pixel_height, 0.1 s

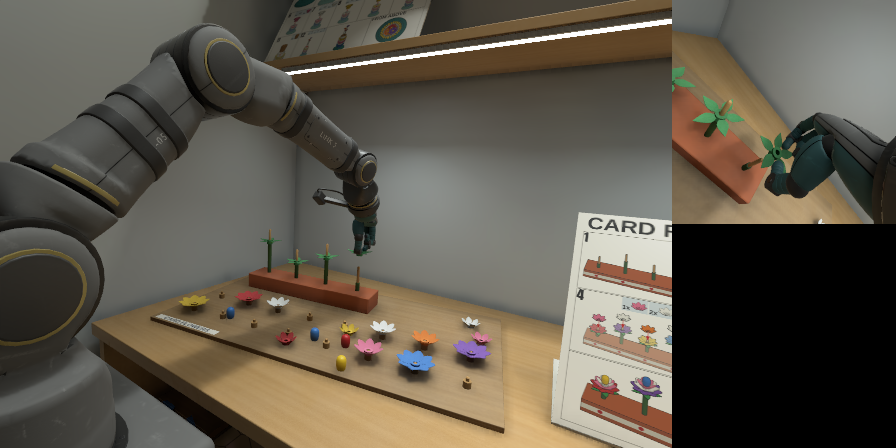R 69 184 741, 0 100 0, 43 0 90, 11, tips 14 22 90, 15 54 92, 6 37 58. Base. Camera 314, 1 16 99, 100 -5 0

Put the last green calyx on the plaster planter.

R362260114503501499498t500501499i500497499m500500500 B500500500
